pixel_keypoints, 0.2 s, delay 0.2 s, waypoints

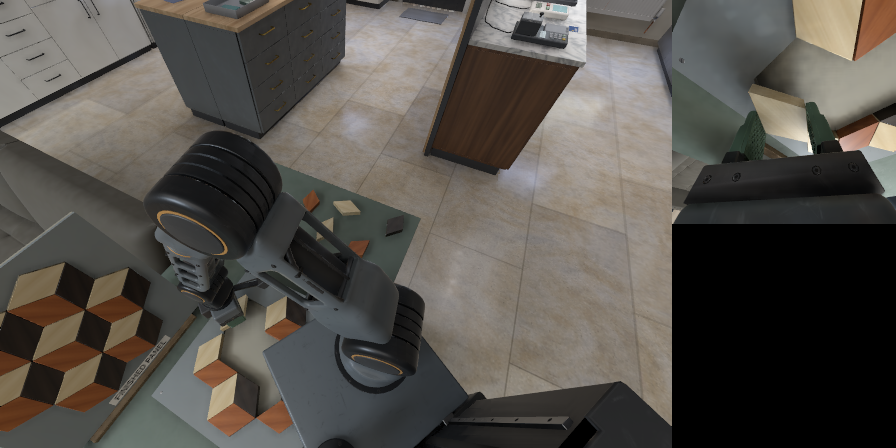R -260 218 700, 0 57 82, 54 69 -48, 51. Base. Camera 1600, 0 -57 -82

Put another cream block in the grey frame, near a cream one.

R381602505393613502402644507 B500500500
